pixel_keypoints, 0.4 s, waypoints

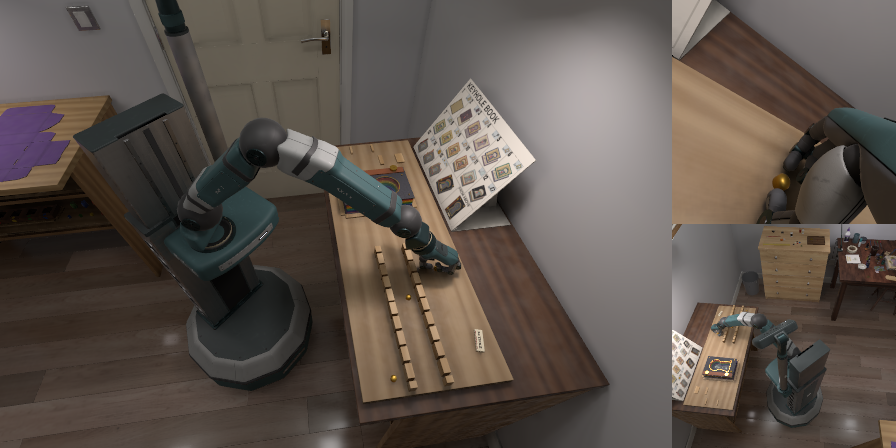R 279 130 918, 2 63 78, 98 15 -15, 12, tips 17 27 106, 17 67 108, 6 43 74. Base. Camera 811, -2 -63 -77

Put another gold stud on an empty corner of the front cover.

R609531500594566499603569500t500505500i500495500m500500500 B500500500
